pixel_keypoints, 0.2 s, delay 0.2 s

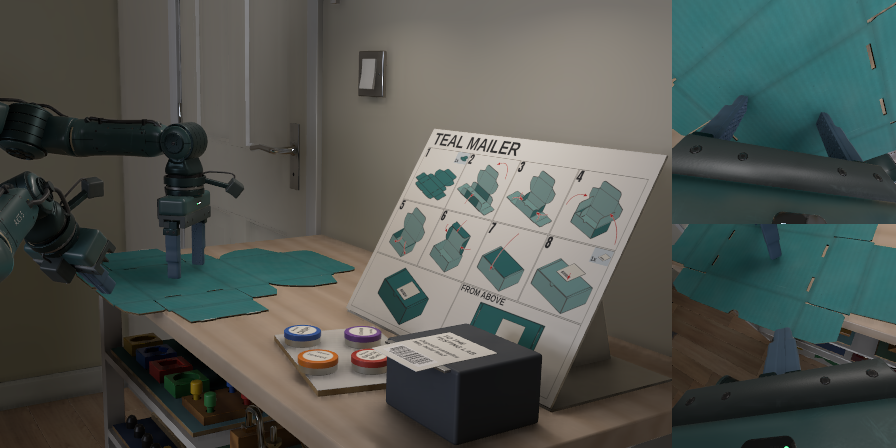R -340 88 1227, 30 57 77, 90 9 -42, 0. L -254 68 1418, -1 98 19, -23 18 -96, 90. Base. Camera 1204, 1 -98 -18

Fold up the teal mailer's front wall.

R206554518245615518256617518 L349468503337584503363561502
